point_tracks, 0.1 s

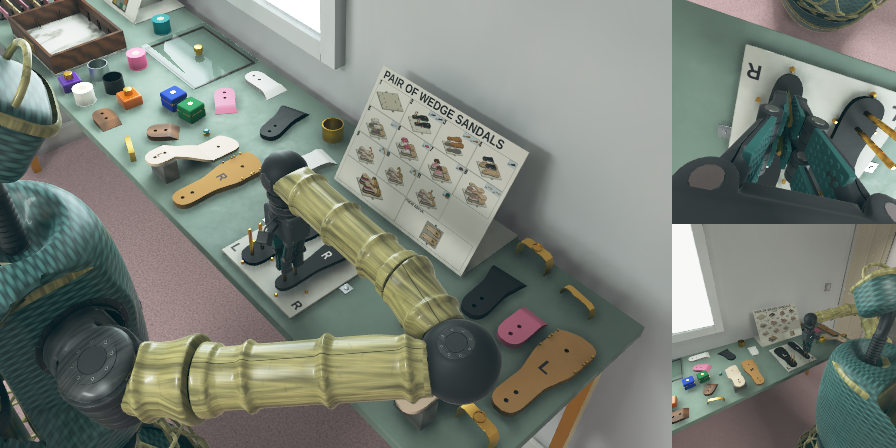R -94 74 1424, -1 71 70, -65 -54 54, 5. Base. Camera 1138, 0 -71 -70
0: (286.2, 217.0, 1.340)
1: (292.5, 263.1, 1.417)
2: (285.1, 256.2, 1.431)
base: (0.000, 0.000, 0.000)

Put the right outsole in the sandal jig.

0: (286.5, 218.5, 1.342)
1: (292.3, 263.6, 1.421)
2: (286.3, 258.0, 1.432)
